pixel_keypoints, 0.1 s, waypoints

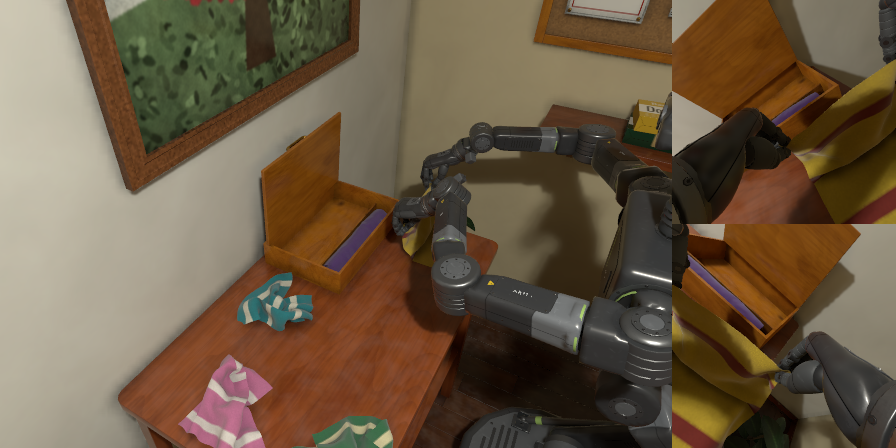R 297 -116 1552, -13 81 57, -95 -27 16, 0, tips 15 43 125, 20 53 126, 4 48 126, -12 47 122, -28 49 109. L 201 9 1396, -4 69 72, 82 44 -37, 0, tips 13 -47 123, 24 -50 126, 4 -49 125, -12 -47 122, -28 -49 109. Camera 982, 0 -78 -62

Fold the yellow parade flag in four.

R613402496606453496600451496t502523490i499485494m501493496l500500500 L588468494584516495578511495t504482491i496514495m501506497l500500500
